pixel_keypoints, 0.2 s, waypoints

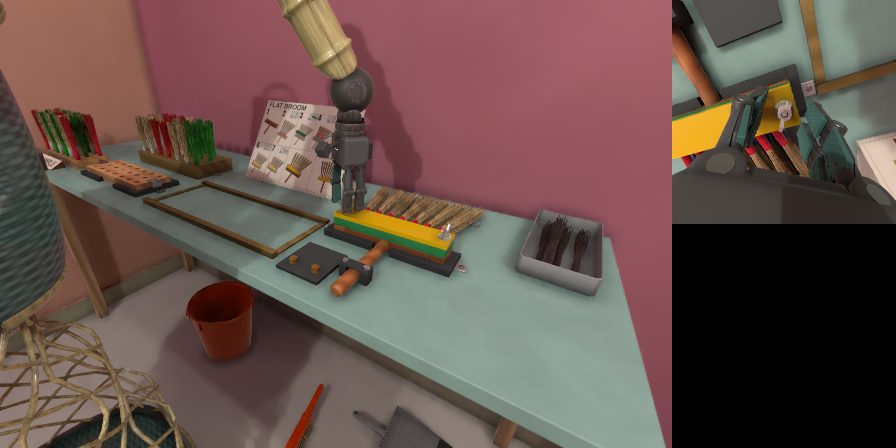R 26 -57 718, -2 89 45, -37 -43 82, 50. Base. Camera 355, 2 -89 -45

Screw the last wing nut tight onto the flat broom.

R511384502517470501503454501 B500500500
